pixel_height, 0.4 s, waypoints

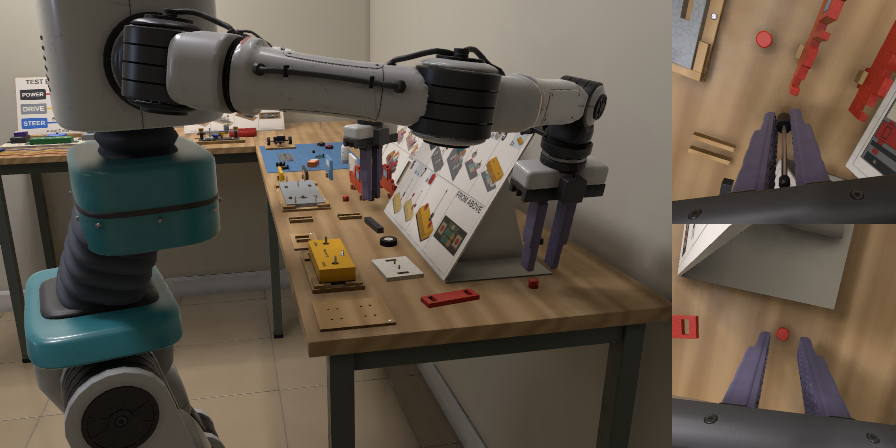R 316 350 903, -5 98 20, 97 0 23, 30. L 77 367 1398, 0 100 0, 77 0 64, 15. Base. Camera 401, -1 30 95, 100 2 0

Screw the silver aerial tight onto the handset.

R539259050 L371183064500481501493 B499500500
